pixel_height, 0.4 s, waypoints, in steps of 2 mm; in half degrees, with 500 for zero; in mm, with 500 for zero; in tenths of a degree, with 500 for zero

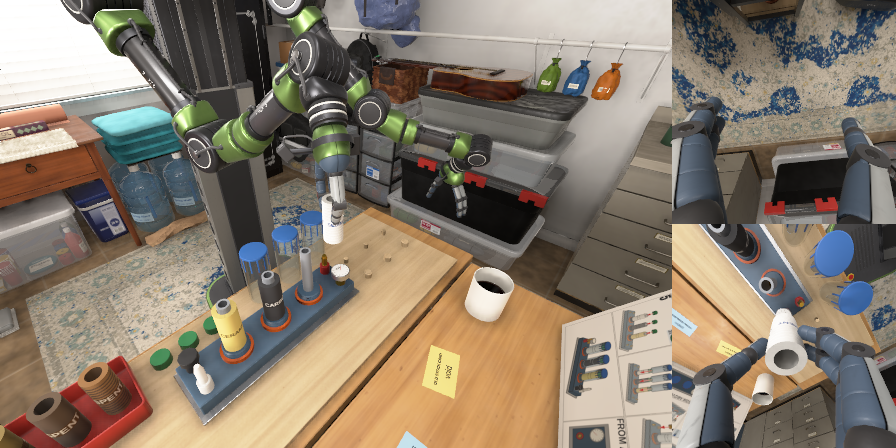R -9 304 464, 1 100 0, -24 0 97, 30, tips 0 -24 145, 12 23 146, -12 24 147. L 388 593 940, 0 100 0, -55 0 84, 126, tips 0 75 145, 12 -74 147, -12 -74 147. Base. Camera 1383, 0 59 81, 100 1 0

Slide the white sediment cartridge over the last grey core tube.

R303211548500500501485t500509497i500493498m500491497 L444202395 B500500500
